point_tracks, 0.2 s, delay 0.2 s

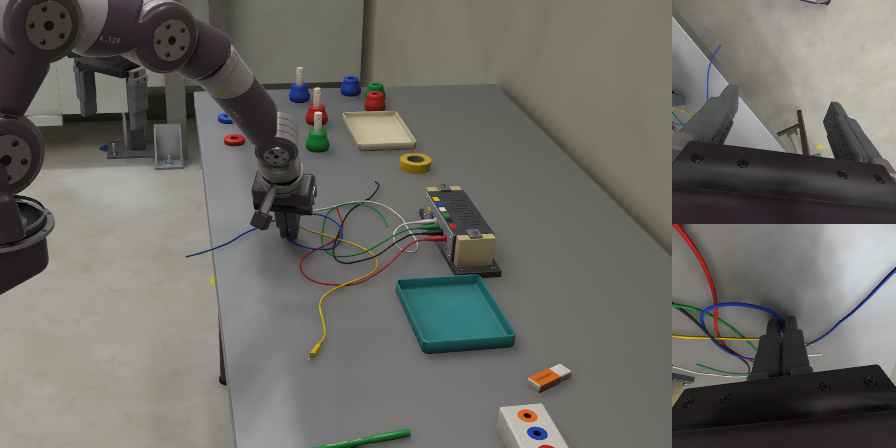R -78 7 1526, 5 60 80, -99 -10 13, 6. L -353 -174 1435, -4 89 46, -86 -26 44, 94. Camera 727, 3 -89 -46
0: (282.2, 182.0, 1.430)
1: (296.4, 228.1, 1.524)
2: (281.1, 226.4, 1.528)
10: (106.2, 38.5, 1.380)
11: (85.5, 105.6, 1.460)
12: (139.8, 120.5, 1.410)

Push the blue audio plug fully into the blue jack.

0: (291.6, 142.6, 1.409)
1: (310.9, 195.3, 1.496)
2: (299.7, 193.0, 1.503)
10: (105.8, 38.3, 1.379)
11: (85.3, 105.5, 1.459)
12: (139.6, 120.3, 1.409)
